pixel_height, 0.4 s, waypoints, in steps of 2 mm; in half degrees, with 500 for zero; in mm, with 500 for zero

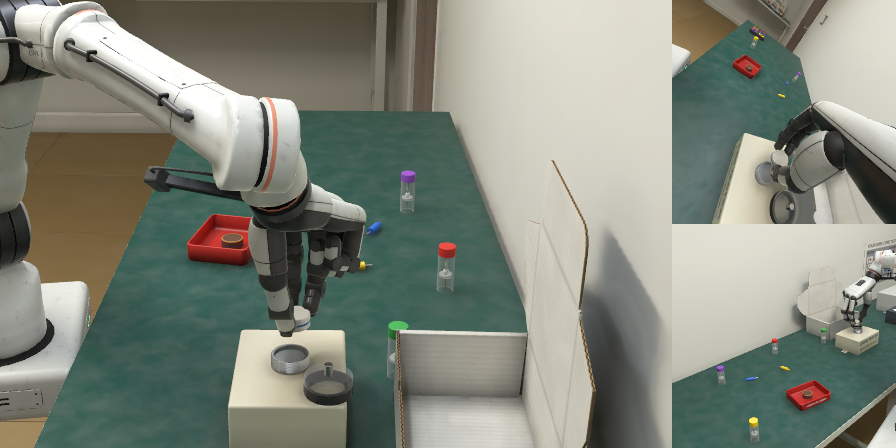R -44 536 991, 3 100 5, 31 -6 95, 26, tips 21 42 176, 34 89 178, 9 90 178, -14 60 80, -31 60 72. Camera 1472, 0 40 92, 100 -1 0

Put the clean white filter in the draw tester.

R287328459499500502486t501511497i499493498m500495498r500500500l501500500
